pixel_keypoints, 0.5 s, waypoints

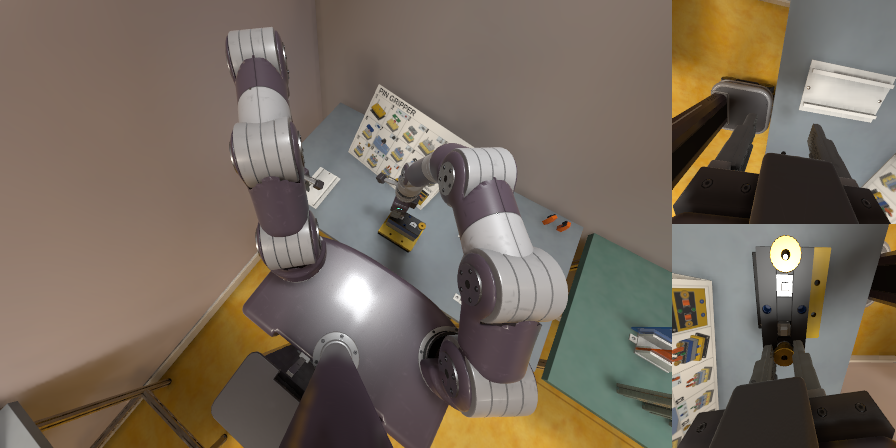R 213 -47 853, 0 38 93, -41 85 -34, 24. L -131 -102 869, 0 37 93, 57 -76 31, 66. Base. Camera 913, 0 -38 -92

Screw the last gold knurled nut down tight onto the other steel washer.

R568454500562470502556489498 L457428500470443500455469500 B499500500
